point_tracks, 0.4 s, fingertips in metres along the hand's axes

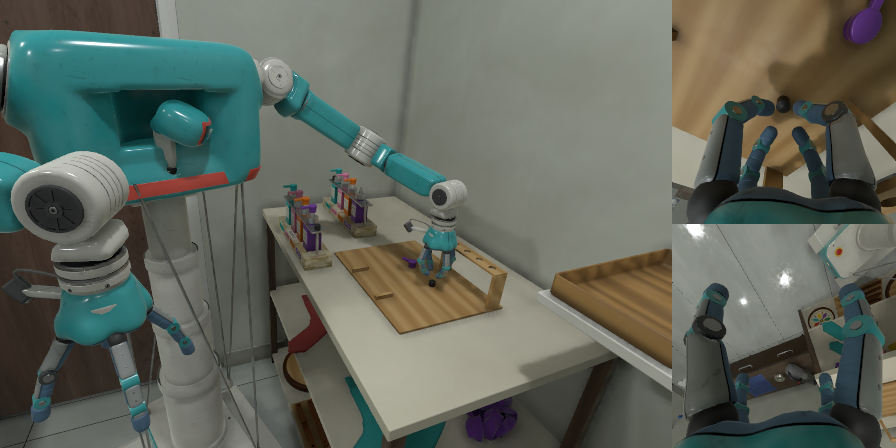R -241 170 408, -4 92 40, 75 -23 61, 126, tips 0 -73 123, 72 0 123, 0 72 123, -72 0 123. L 264 125 969, -4 92 39, -26 -39 88, 28, tips 0 22 124, 22 0 123, 0 -19 122, -22 0 123. Base. Camera 542, 4 -92 -40
0: (98.1, 283.4, 0.361)
1: (39.8, 409.6, 0.363)
2: (186.5, 345.6, 0.453)
3 thumb: (0.000, -0.073, 0.123)
4 index: (0.072, 0.000, 0.123)
5 middle: (0.000, 0.072, 0.123)
6 ring: (-0.072, 0.000, 0.123)
10: (441.1, 228.8, 0.921)
11: (429.5, 265.4, 0.990)
12: (438.5, 274.4, 0.948)
13 thumb: (0.000, 0.022, 0.124)
14 index: (0.022, 0.000, 0.123)
15 middle: (0.000, -0.019, 0.122)
16 ring: (-0.022, 0.000, 0.123)
base: (0.000, 0.000, 0.000)

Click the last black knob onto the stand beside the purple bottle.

0: (98.2, 283.5, 0.361)
1: (39.9, 409.7, 0.363)
2: (186.5, 345.7, 0.453)
10: (438.9, 239.0, 0.934)
11: (427.4, 274.2, 1.003)
12: (436.5, 283.9, 0.959)
13 thumb: (0.000, 0.021, 0.124)
15 middle: (0.000, -0.021, 0.124)
16 ring: (-0.022, 0.000, 0.124)
